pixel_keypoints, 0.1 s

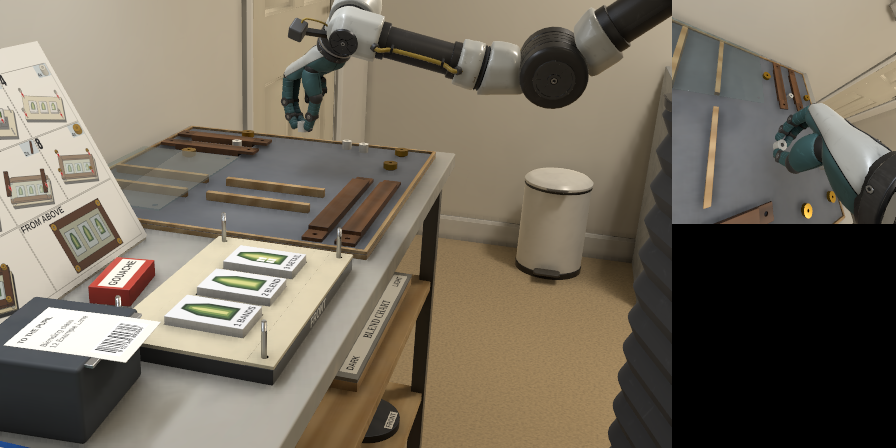R -56 -174 1388, -3 94 35, -66 -28 69, 10, tips 15 34 124, 23 59 125, 6 58 124, -10 43 56, -22 42 51. Base. Camera 434, 3 -94 -35

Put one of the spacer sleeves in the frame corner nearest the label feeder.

R467241500469348502462345497t501509497i499494498m501497499r500500500l501499501 B518535561
